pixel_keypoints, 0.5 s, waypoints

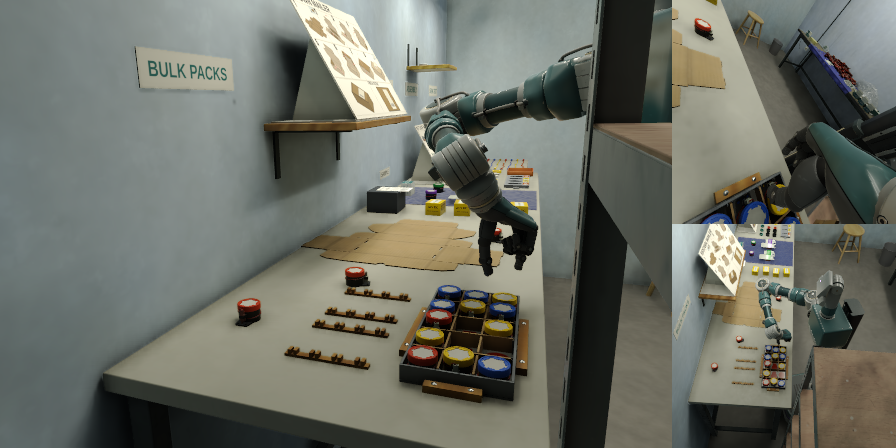R 302 75 892, 4 97 24, 94 -12 32, 32, tips 15 15 124, 15 79 126, 6 44 72, -10 40 63, -22 40 56. Base. Camera 367, -3 -97 -23

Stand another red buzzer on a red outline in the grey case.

R662434705651515708671513689t500500500i500500500m500500502r500500503l501499504 B500500500
